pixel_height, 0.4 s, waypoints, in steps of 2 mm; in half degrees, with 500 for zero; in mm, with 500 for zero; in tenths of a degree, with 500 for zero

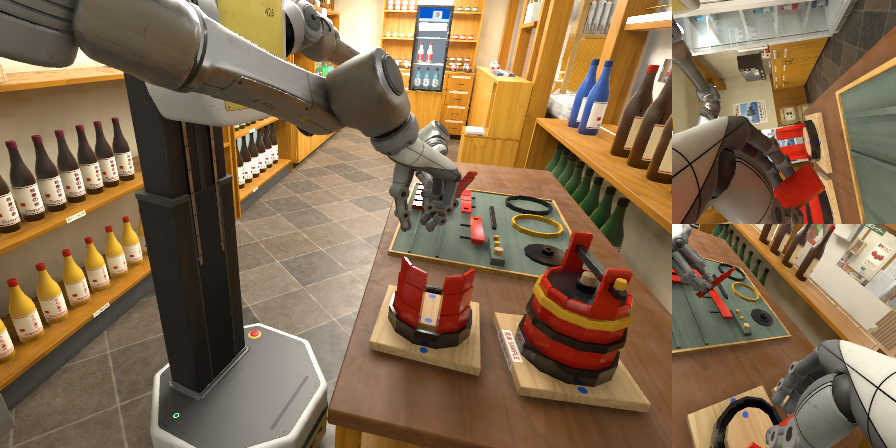R 139 255 562, -1 100 4, 96 -1 29, 22, tips 15 32 135, 26 70 135, 7 69 135, -11 43 71. L 286 331 892, 46 45 -76, 80 16 58, 26, tips 15 -27 134, 26 -69 135, 7 -68 136, -11 -47 60. Base. Camera 1267, 2 43 90, 100 -4 0

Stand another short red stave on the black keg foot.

R439189519498444499500t500500500i500501500m500500500r500500500 L459197474466521464486t501481495i498509497m500510496r500501500 B500500500
